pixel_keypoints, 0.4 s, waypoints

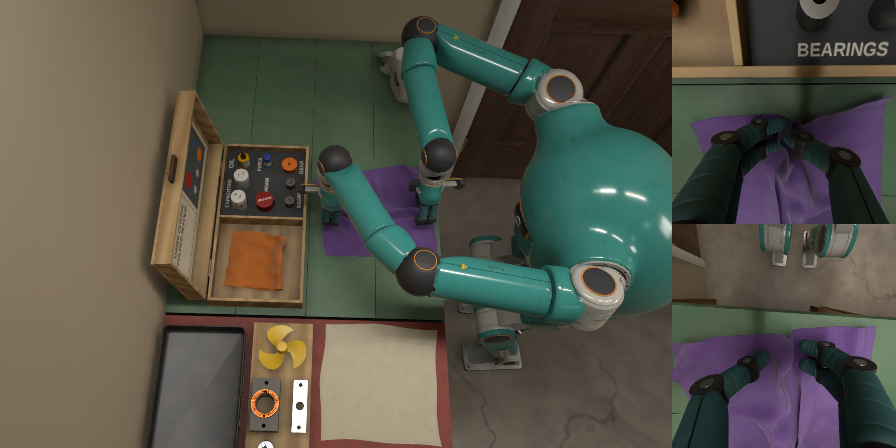R 207 -37 1525, -4 46 89, 11 89 -45, 31, tips 0 -25 145, 12 24 146, -12 24 146. L -12 -23 1515, -4 45 89, 7 -89 45, 0, tips 0 6 142, 12 -5 143, -12 -6 144. Base. Camera 2126, 4 -44 -90

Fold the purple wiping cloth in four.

R592439501581461502585493500t500499500i500501500m500501500 L496447500t500477485i500517490m500519490 B500500500
